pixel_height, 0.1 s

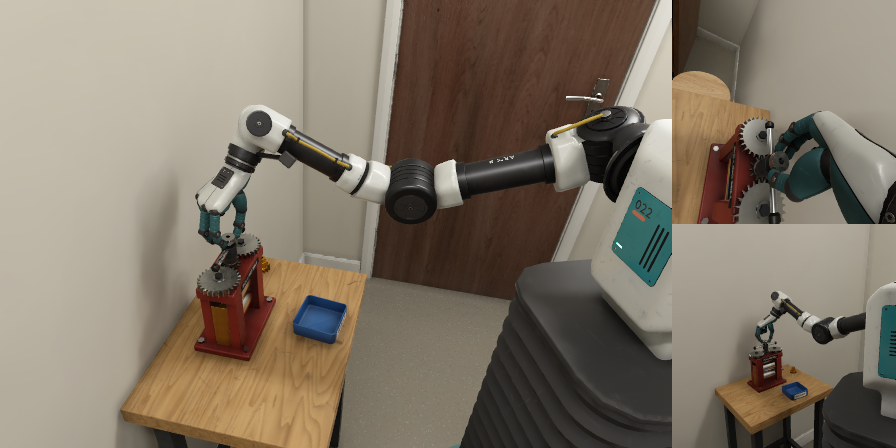R -189 539 721, 0 100 0, -64 0 -77, 22, tips 17 28 124, 24 65 125, 6 64 125, -9 40 58, -21 40 53. Base. Camera 789, 3 57 82, 100 -4 0

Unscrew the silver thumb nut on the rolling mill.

R227235250500530500507t499496500i500504500m500505500r500500501l500500501 B500500500
